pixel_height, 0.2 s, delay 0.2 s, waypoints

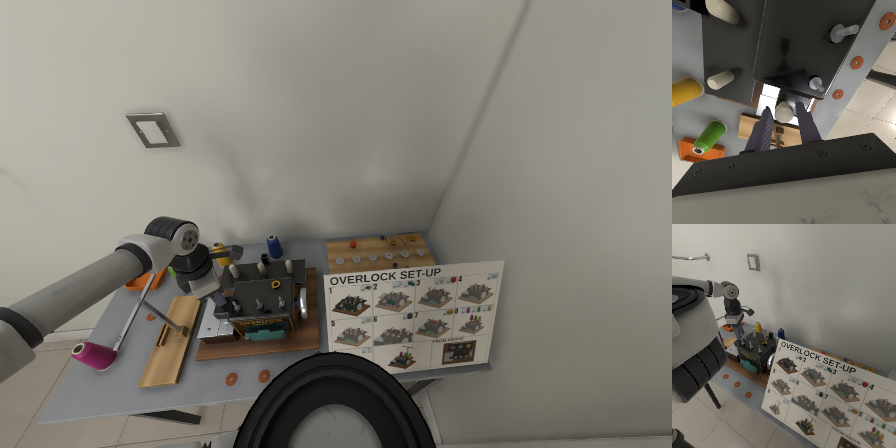R -295 544 277, 0 100 0, 59 0 -81, 32. Base. Camera 715, 0 72 69, 100 0 0

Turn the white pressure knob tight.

R217294170500500500468 B500500500
